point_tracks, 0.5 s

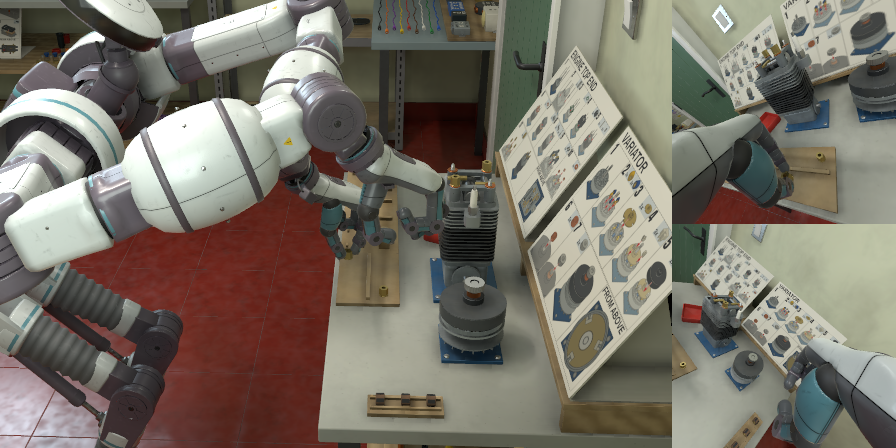R 96 26 1187, 1 87 49, 96 -15 24, 9, tips 24 37 133, 26 79 135, 9 54 93. L 23 44 1571, 6 86 51, -85 31 -42, 1, tips 21 -42 153, 25 -72 155, 9 -55 79. Base. Camera 896, -1 -87 -49
0: (404.8, 165.0, 1.128)
1: (393.0, 242.6, 1.184)
2: (411.8, 239.5, 1.191)
3: (0.024, 0.037, 0.133)
4: (0.026, 0.079, 0.135)
5: (0.009, 0.054, 0.093)
10: (343.5, 190.7, 1.509)
11: (342.2, 248.2, 1.566)
12: (351.7, 244.6, 1.575)
13: (0.021, -0.042, 0.153)
14: (0.025, -0.072, 0.155)
15: (0.009, -0.055, 0.079)
base: (0.000, 0.000, 0.000)

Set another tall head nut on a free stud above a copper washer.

0: (404.5, 165.1, 1.128)
1: (392.6, 242.8, 1.184)
2: (411.6, 239.6, 1.191)
3: (0.024, 0.038, 0.133)
5: (0.009, 0.054, 0.092)
10: (368.3, 130.8, 1.448)
11: (366.2, 192.7, 1.505)
12: (375.4, 189.5, 1.514)
13: (0.022, -0.053, 0.150)
14: (0.026, -0.061, 0.152)
15: (0.009, -0.056, 0.078)
